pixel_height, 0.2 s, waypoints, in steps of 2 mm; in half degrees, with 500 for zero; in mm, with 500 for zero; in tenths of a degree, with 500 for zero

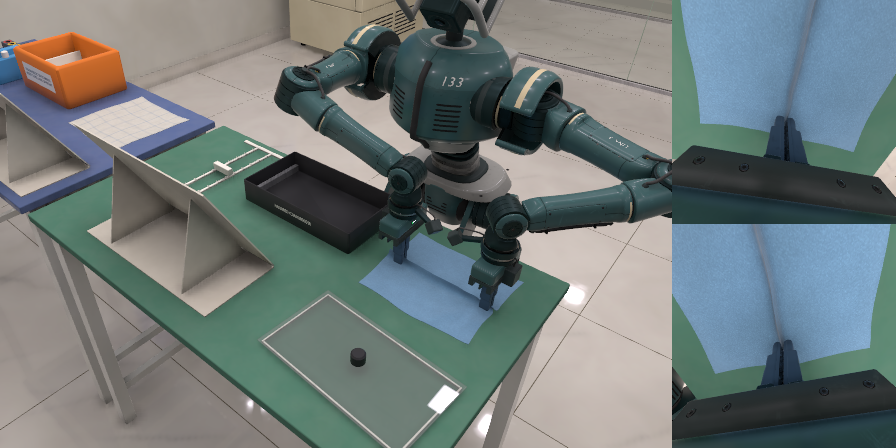R 147 785 922, 1 100 0, -64 1 -77, 2. L 305 784 785, 0 100 0, 66 0 75, 3. Base. Camera 1649, 1 60 80, 100 -1 0

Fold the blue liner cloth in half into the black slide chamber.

R401247443500500500499 L489292443500500500497 B500500500
